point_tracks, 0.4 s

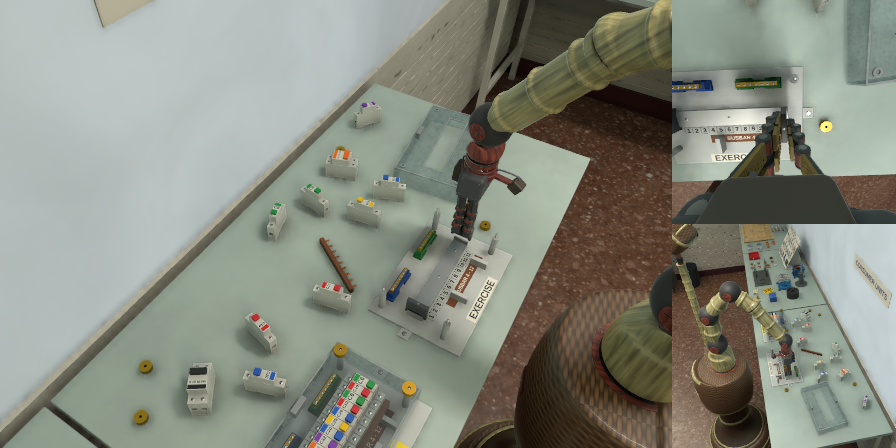R 283 3 1212, -1 67 74, 53 -63 57, 8. Base. Camera 975, 0 -67 -74
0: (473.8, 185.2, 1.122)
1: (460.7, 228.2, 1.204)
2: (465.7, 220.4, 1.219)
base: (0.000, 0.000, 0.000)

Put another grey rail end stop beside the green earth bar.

0: (471.3, 193.8, 1.138)
1: (459.3, 234.5, 1.222)
2: (462.8, 228.8, 1.233)
